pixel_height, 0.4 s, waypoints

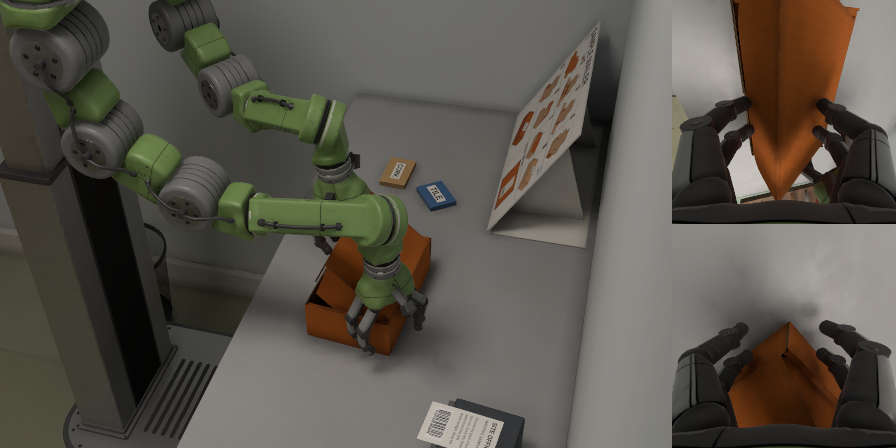R 40 1196 1121, 7 100 2, -87 7 -49, 79, tips 18 -47 147, 18 47 146, -18 48 147, -18 -47 146. L -16 1116 1256, 17 98 -7, 92 -19 -35, 72, tips 19 44 147, 18 -44 147, -18 -44 146, -18 44 147. Base. Camera 1253, -3 65 76, 100 4 0

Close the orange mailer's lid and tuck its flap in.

R388329057500500500500t500500500i500500500m500500500r500500501 L360247130501500503501t500501500i500500500m500501500r500500500 B500500500
